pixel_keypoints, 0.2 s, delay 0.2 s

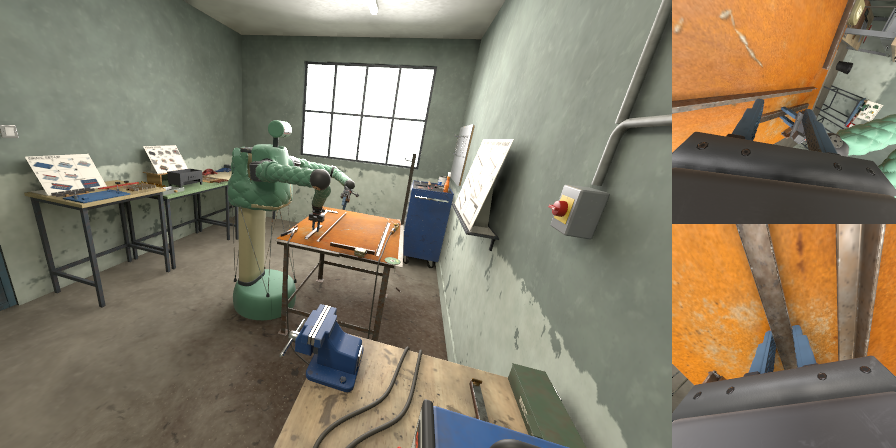R -153 44 2112, -9 94 31, 95 18 -26, 25. L 59 -140 2219, -26 87 -43, -12 -47 -87, 55. Base. Camera 736, 9 -94 -32

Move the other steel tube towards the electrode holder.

R480480496478502495481503498 L510454500 B500500500
